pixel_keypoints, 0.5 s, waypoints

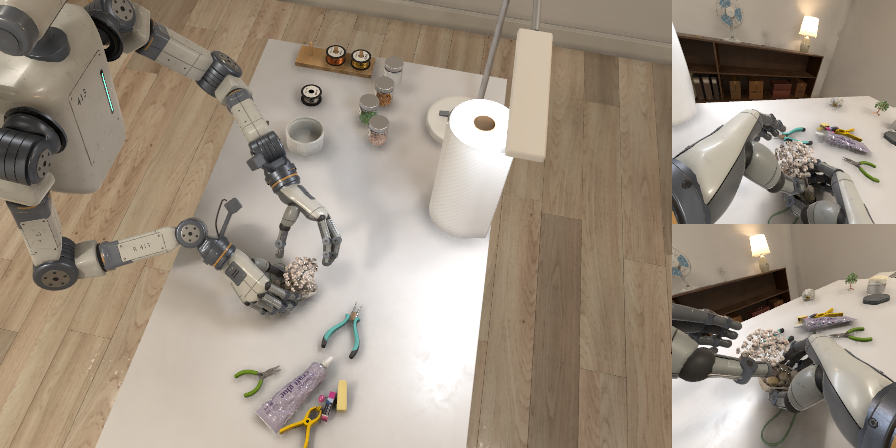R -92 126 1470, 73 26 63, 34 66 -67, 43, tips 15 18 125, 21 75 125, 4 76 126, -12 71 122, -25 74 109. L -63 61 1426, -12 99 8, -96 -14 25, 81, tips 15 1 125, 21 -94 126, 4 -95 126, -12 -95 122, -28 -96 107. Camera 1280, 4 -60 -80

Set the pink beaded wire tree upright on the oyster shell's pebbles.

R405574502445563513461623492t500476500i500524500m500524500r500535498l497529494 L482374493452461492498471493t500500500i500499500m500500500r500500500l500499500
